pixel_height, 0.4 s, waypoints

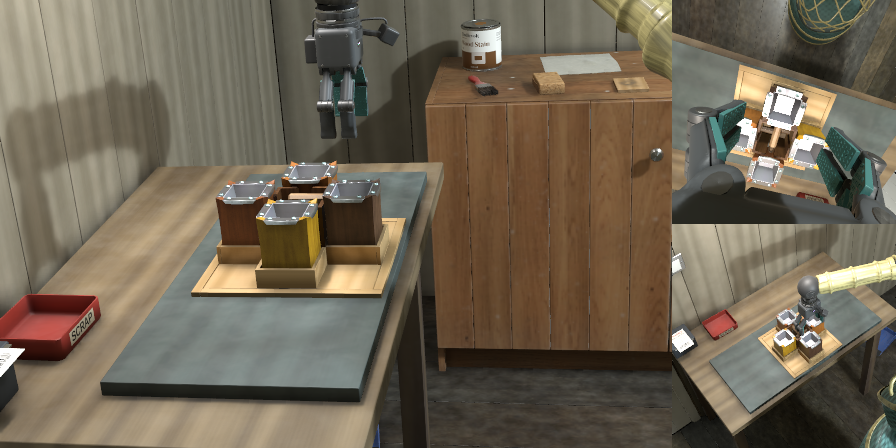R -25 486 1594, 0 100 0, -18 0 -98, 98. Camera 727, -3 38 93, 100 8 0

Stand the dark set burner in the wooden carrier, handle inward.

done
